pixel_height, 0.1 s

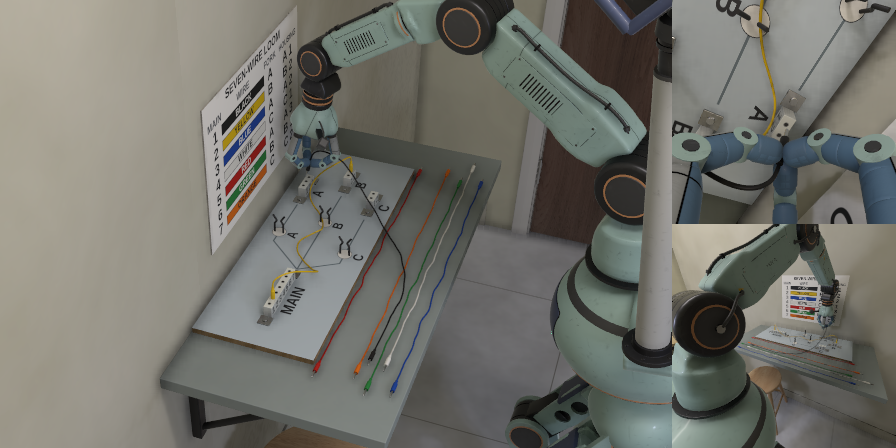R -36 1156 1702, -11 99 4, -94 -11 33, 2, tips 0 -10 132, 6 4 131, -8 6 133. Base. Camera 1254, 1 61 79, 100 -2 0

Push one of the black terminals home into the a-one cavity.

R308164096500500501498t500505497i496498497m506496496
